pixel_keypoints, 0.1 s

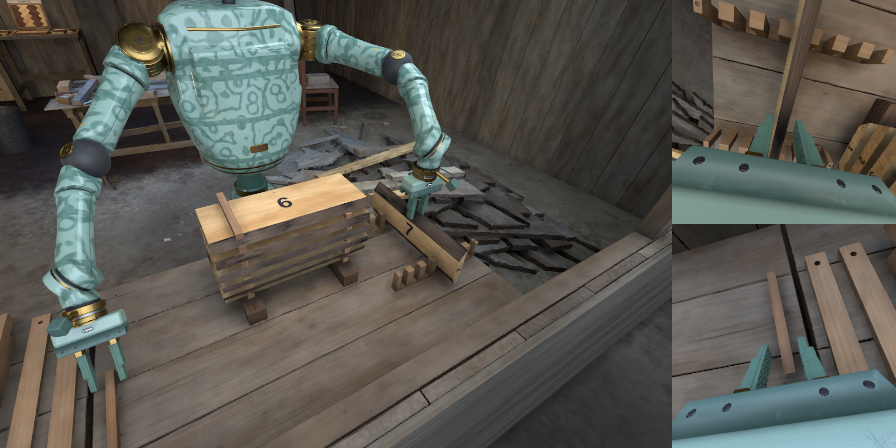R -448 304 634, 29 96 3, -87 28 -41, 38. L 229 -33 929, -4 79 61, -87 27 -40, 28. Base. Camera 671, 3 -79 -61

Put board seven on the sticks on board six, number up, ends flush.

R256647511292722511258742511 L585434511570491510583485510 B500500500
